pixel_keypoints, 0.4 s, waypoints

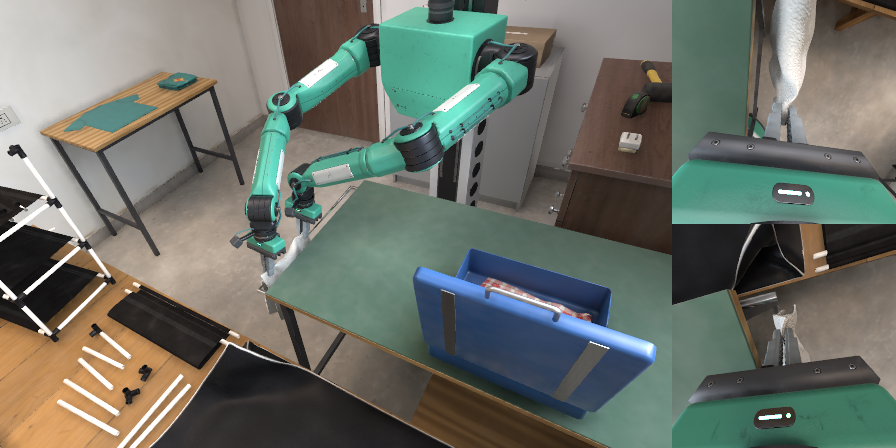R -200 139 1209, 1 86 51, -81 -29 51, 5. L -107 31 1319, -5 80 60, -86 -34 39, 10. Base. Camera 1610, -11 -75 -65

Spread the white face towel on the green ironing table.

R427515497433567499429565495 L466465496464509495468512498 B500500500
